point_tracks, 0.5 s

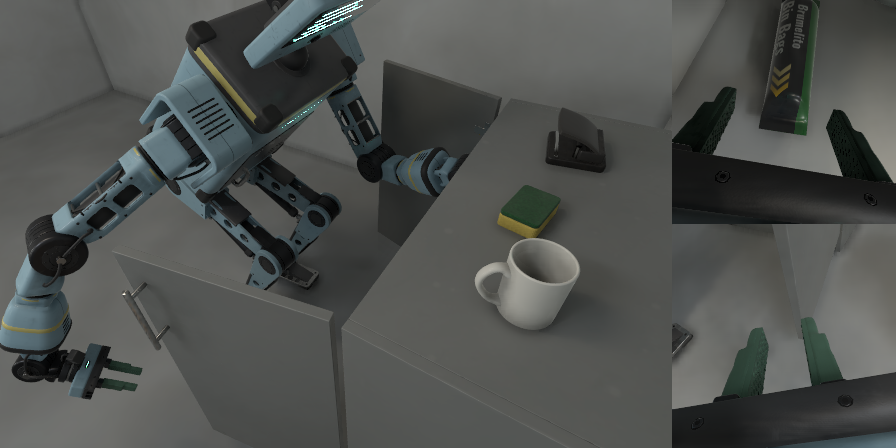R -488 373 998, 87 33 36, 7 64 -76, 30. L 473 10 1086, 70 67 24, -40 65 -65, 80. Camera 1275, -4 -75 -66
0: (78.4, 367.5, 0.954)
1: (136.0, 368.3, 1.017)
2: (129.7, 387.7, 0.979)
10: (486.8, 195.5, 1.058)
11: (512.6, 239.7, 1.054)
12: (517.1, 214.8, 1.119)

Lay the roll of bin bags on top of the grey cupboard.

10: (491.4, 198.4, 1.056)
11: (518.8, 241.8, 1.052)
12: (521.9, 216.4, 1.117)
